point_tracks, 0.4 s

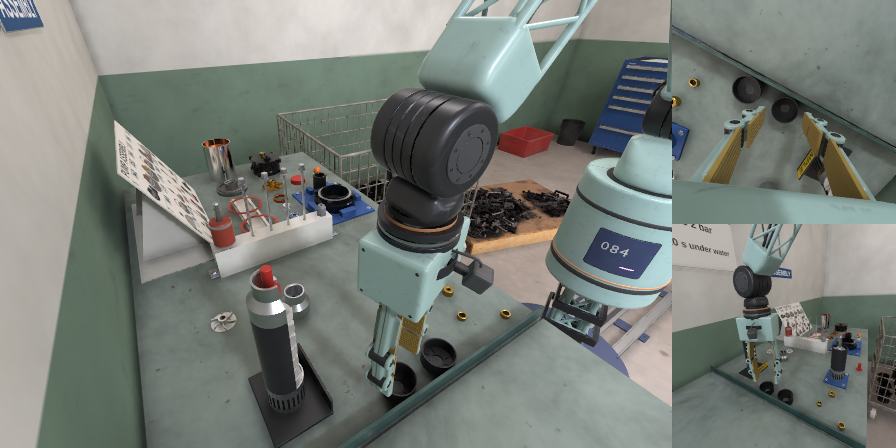R 93 204 483, 1 83 55, -63 44 -64, 74. Base. Camera 508, -1 -83 -55
0: (404.6, 302.3, 0.417)
1: (410.7, 336.3, 0.513)
2: (379.5, 380.2, 0.453)
base: (0.000, 0.000, 0.000)

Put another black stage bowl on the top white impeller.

0: (403.9, 308.5, 0.423)
1: (409.8, 341.2, 0.519)
2: (379.0, 385.2, 0.458)
